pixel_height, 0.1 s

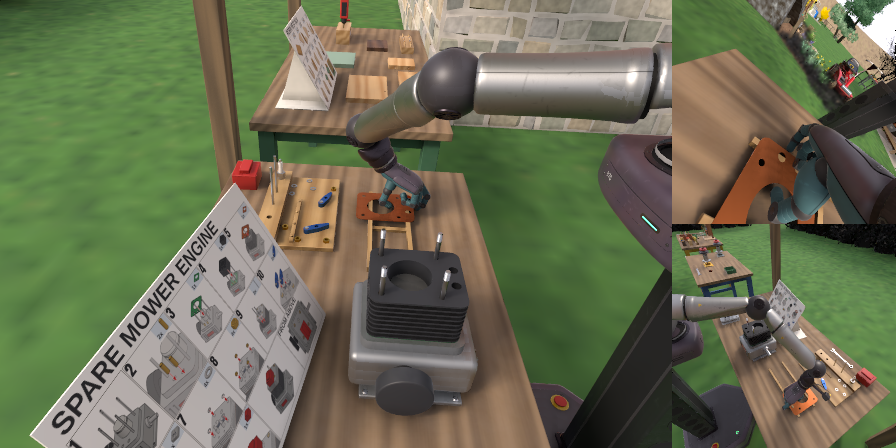R 184 621 923, 0 100 -4, 100 0 -8, 35, tips 15 12 112, 15 81 113, 6 44 74, -10 40 66, -22 39 60. Base. Camera 628, 1 59 81, 100 -3 0

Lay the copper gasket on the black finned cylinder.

R402208007500500500491t502508494i501496495m500500500l500500500 B500500500
